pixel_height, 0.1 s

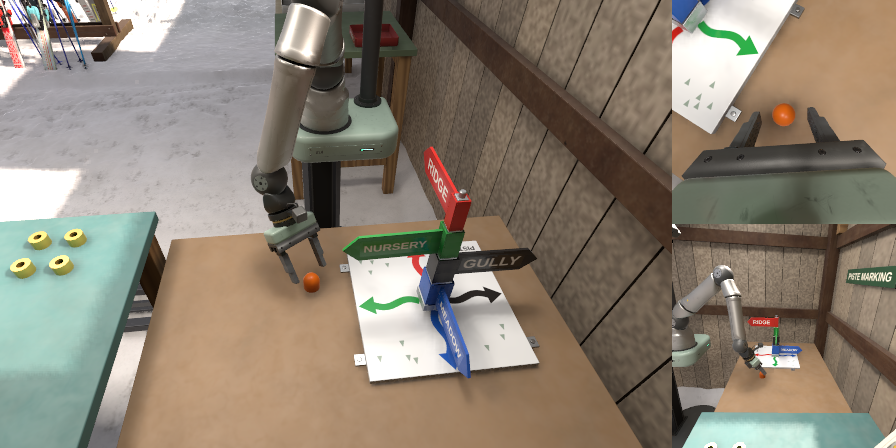R -58 687 576, 35 84 -41, -76 -1 -65, 66. Base. Camera 740, 1 69 73, 100 -1 0

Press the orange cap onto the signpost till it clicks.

R309276031500500500500 B500500500
